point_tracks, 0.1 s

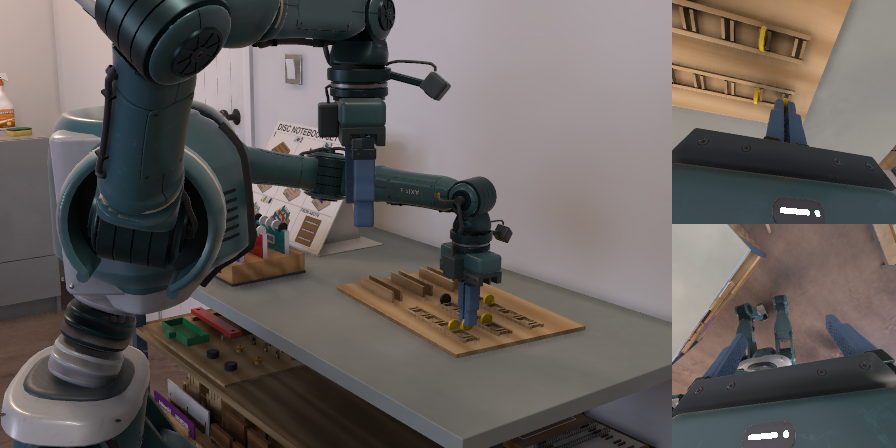R 26 -23 988, 0 97 23, 6 23 -97, 110. L 223 158 1478, 0 97 24, 46 21 -86, 3. Base. Camera 546, 0 -97 -23
0: (358.1, 95.7, 0.960)
1: (353.0, 191.1, 1.051)
2: (363.3, 215.5, 0.925)
10: (469.6, 248.1, 1.449)
11: (471.3, 318.7, 1.468)
12: (463.0, 314.4, 1.488)
base: (0.000, 0.000, 0.000)

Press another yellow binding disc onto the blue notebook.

0: (357.9, 95.6, 0.960)
1: (352.8, 191.1, 1.051)
2: (363.1, 215.5, 0.925)
10: (457.4, 225.9, 1.458)
11: (458.6, 296.0, 1.479)
12: (451.7, 292.6, 1.496)
